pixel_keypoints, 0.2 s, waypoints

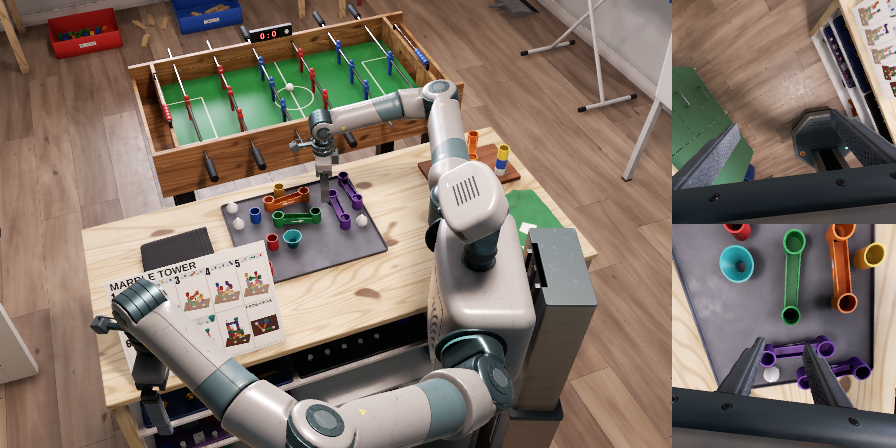R -34 -101 2144, 2 69 72, -3 -72 69, 54. L -297 308 1255, 2 70 72, 3 -72 70, 128. Base. Camera 1610, -2 -70 -72

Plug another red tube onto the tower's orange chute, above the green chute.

R464428490466484490467459490 L324696500344699500329807500 B500500501
